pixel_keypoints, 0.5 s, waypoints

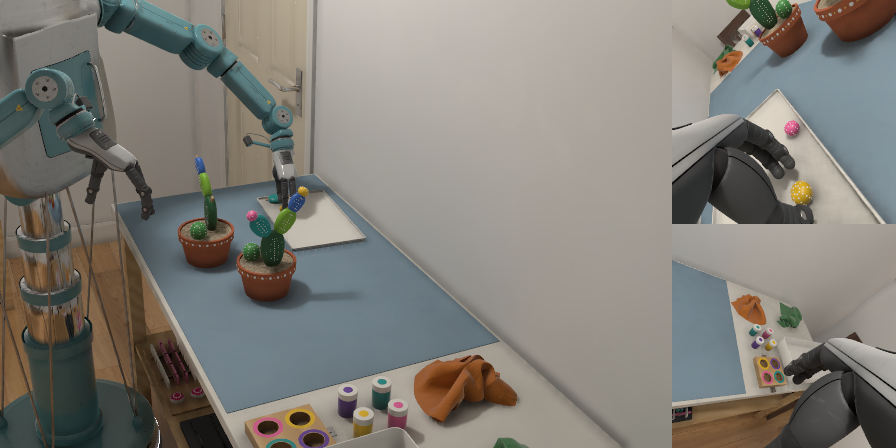R -377 -35 1434, -3 90 44, 93 19 -31, 96, tips 15 -12 123, 21 106 124, 4 106 125. L -141 -61 2242, -4 90 44, -38 -42 82, 40, tips 15 -19 125, 24 -74 125, 6 -74 125. Base. Camera 976, 3 -90 -44

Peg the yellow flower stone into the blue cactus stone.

R278372500 L448412503445467501451478504t500496500i500503500m500503500 B500500500
